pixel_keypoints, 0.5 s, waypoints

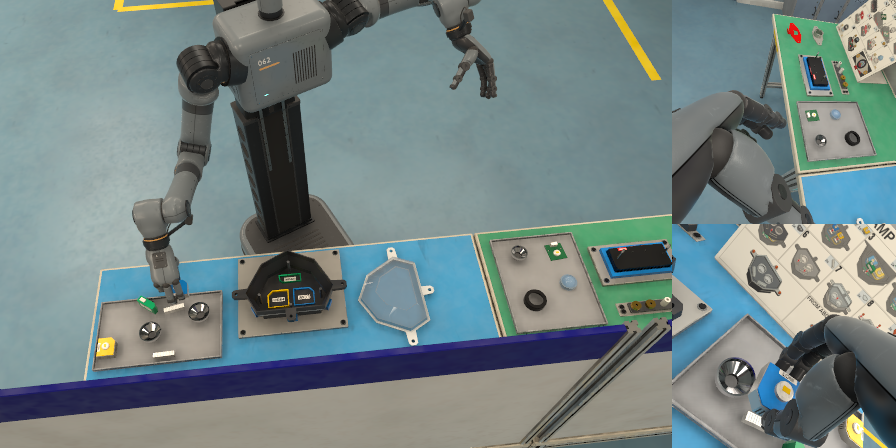R -420 167 1525, 2 57 82, 20 80 -56, 40, tips 16 19 123, 26 76 125, 6 76 125, -14 43 56. L 354 -349 1486, -15 98 13, -90 -8 -42, 96, tips 17 13 122, 29 -106 123, 6 -107 125, -18 -107 121. Base. Camera 2322, -2 -57 -82

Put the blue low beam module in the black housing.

R407550498414574495415596501t504531491i499483497m500484496r500500500 L643227500
